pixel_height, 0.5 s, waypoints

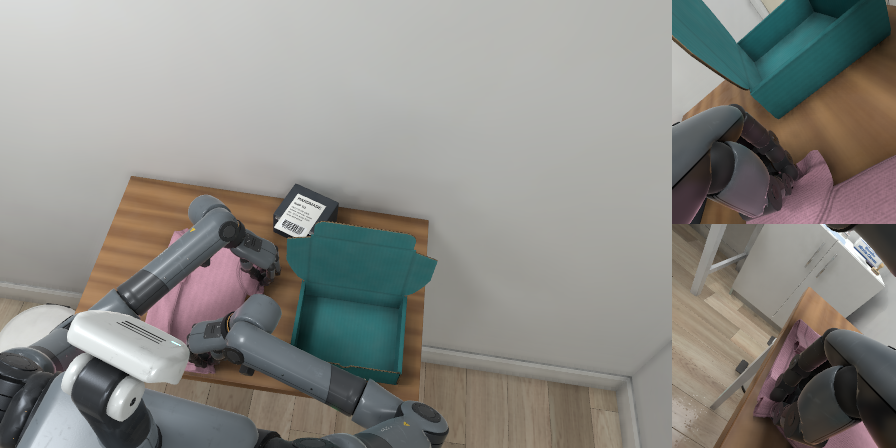R -165 1306 584, 0 100 1, -99 0 12, 0, tips 17 43 121, 24 57 124, 6 57 124, -13 54 121. L -74 1306 789, 0 100 -1, -99 0 12, 0, tips 16 -49 119, 24 -55 123, 6 -55 123, -13 -53 121. Base. Camera 1323, 6 81 59, 100 -8 0

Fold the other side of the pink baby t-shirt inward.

R206358022499500494500t503519491i499485494m500494498r500499500 L253273032500500496500t503486493i499513495m500506498r500501500 B500500500
